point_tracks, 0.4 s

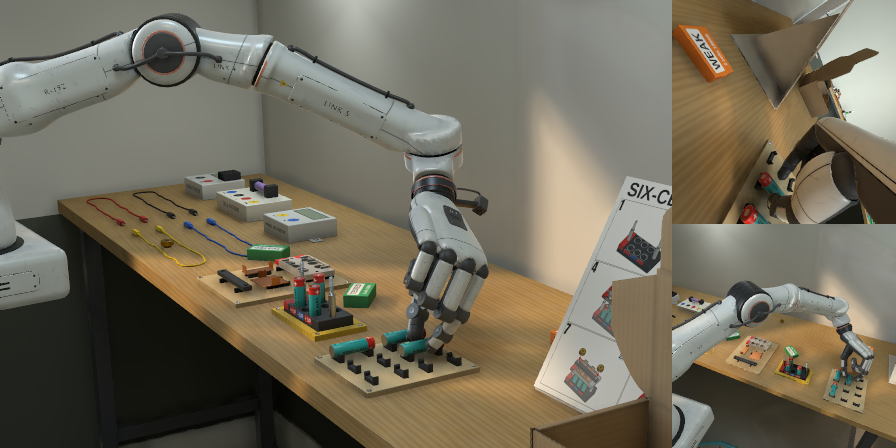R 125 153 1561, -38 93 1, 46 19 -87, 11, tips 22 43 176, 22 89 178, 9 61 105, -14 57 94, -30 55 84. Camera 567, -3 -97 -24
0: (457.4, 253.1, 1.560)
1: (419.1, 329.8, 1.574)
2: (430.7, 335.9, 1.548)
3: (0.022, 0.043, 0.176)
4: (0.022, 0.089, 0.178)
5: (0.009, 0.061, 0.105)
6: (-0.014, 0.057, 0.094)
7: (-0.030, 0.055, 0.084)

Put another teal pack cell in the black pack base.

0: (455.6, 259.8, 1.566)
1: (418.4, 336.7, 1.578)
2: (428.5, 342.1, 1.555)
3: (0.021, 0.045, 0.176)
4: (0.023, 0.084, 0.178)
5: (0.009, 0.061, 0.104)
6: (-0.014, 0.057, 0.092)
7: (-0.030, 0.055, 0.083)
